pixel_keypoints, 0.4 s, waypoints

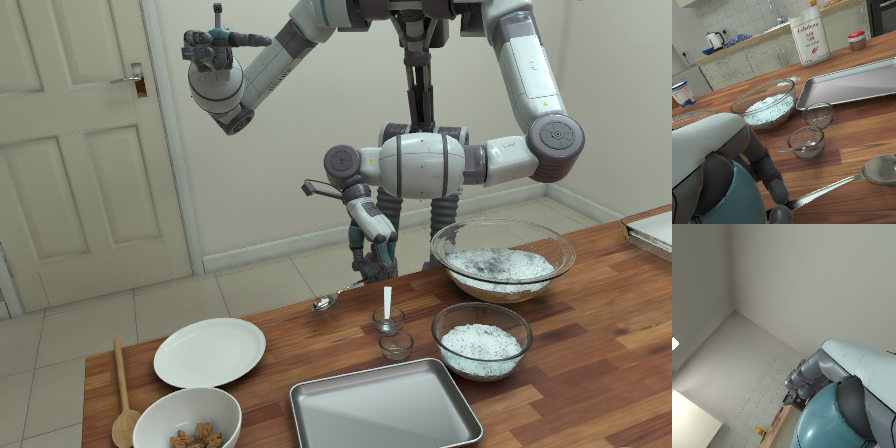R -193 -348 1058, 76 17 -62, -64 27 -72, 119, tips 21 -14 152, 30 130 154, 6 130 155. L 74 115 1147, 0 98 20, -65 -15 75, 0, tips 23 -43 133, 28 -67 136, 8 -55 81. Camera 642, -6 -90 -43

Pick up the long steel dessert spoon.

R361232500t500500500m500500500 L537491493533575493540578493t501495498i501504498m500500500
